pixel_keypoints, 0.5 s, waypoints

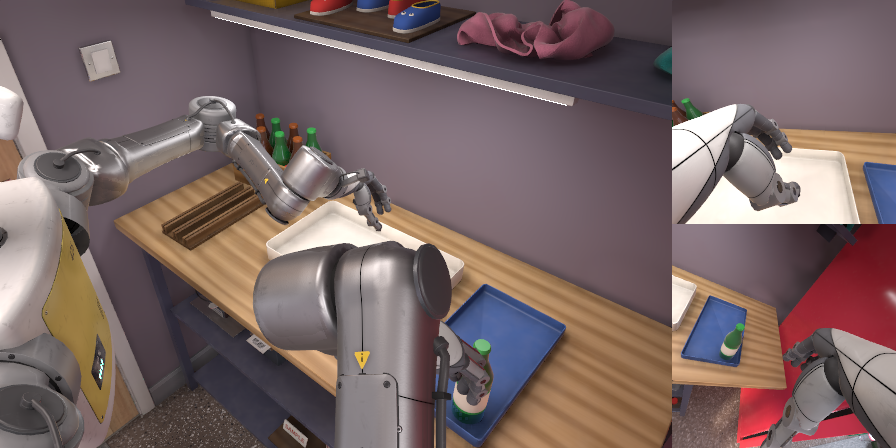R 84 189 544, 2 80 60, 94 -22 27, 104, tips 9 -10 133, 25 112 135, 7 113 135, -11 113 131. L 94 -17 1039, 49 73 48, -25 64 -73, 40, tips 14 -23 134, 25 -79 135, 6 -79 135, -11 -43 71. Base. Camera 1694, -2 -80 -60

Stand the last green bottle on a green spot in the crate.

R582643499 L577491361589589352607565343t500500500m500500500r500499499 B500500500
